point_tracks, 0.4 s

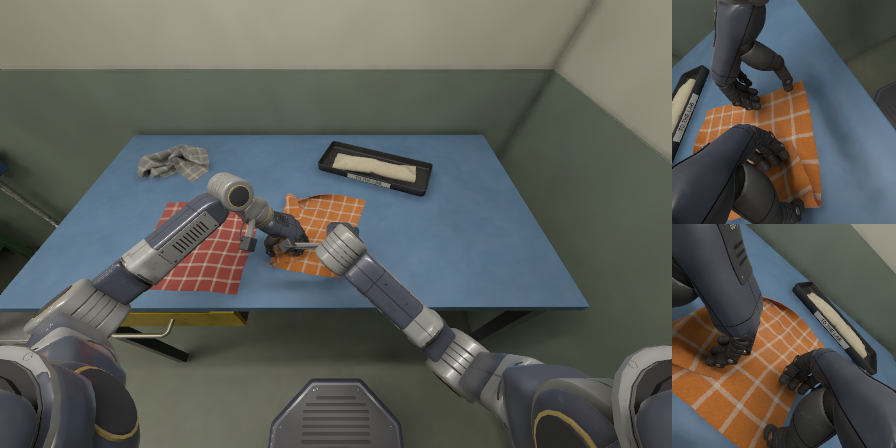R -2 75 663, 0 59 80, 4 -80 59, 52, tips 15 13 124, 21 80 125, 4 80 125, -13 81 122, -27 83 109. L -136 75 675, -20 64 75, -95 5 -30, 50, tips 15 -15 124, 21 -80 125, 4 -80 125, -13 -79 122, -28 -82 109. Base. Head 0 52. Camera 1462, 0 -61 -79
0: (334.0, 224.6, 0.566)
1: (333.5, 264.0, 0.642)
2: (334.6, 240.1, 0.684)
3: (0.015, 0.013, 0.124)
4: (0.021, 0.080, 0.125)
5: (0.004, 0.080, 0.125)
6: (-0.013, 0.081, 0.122)
7: (-0.027, 0.083, 0.109)
10: (286.5, 222.4, 0.586)
11: (270.4, 252.2, 0.665)
12: (296.9, 250.1, 0.686)
13: (0.015, -0.015, 0.124)
14: (0.021, -0.080, 0.125)
15: (0.004, -0.080, 0.125)
16: (-0.013, -0.079, 0.122)
17: (-0.028, -0.082, 0.109)
base: (0.000, 0.000, 0.000)
head: (0.000, 0.908)

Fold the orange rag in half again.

0: (334.1, 230.0, 0.580)
1: (333.6, 267.9, 0.655)
2: (334.7, 244.3, 0.698)
4: (0.021, 0.079, 0.125)
5: (0.004, 0.079, 0.125)
6: (-0.013, 0.080, 0.122)
7: (-0.027, 0.082, 0.109)
10: (286.8, 222.6, 0.586)
11: (270.3, 252.4, 0.665)
12: (297.2, 250.3, 0.686)
14: (0.021, -0.081, 0.125)
16: (-0.012, -0.080, 0.122)
17: (-0.027, -0.082, 0.109)
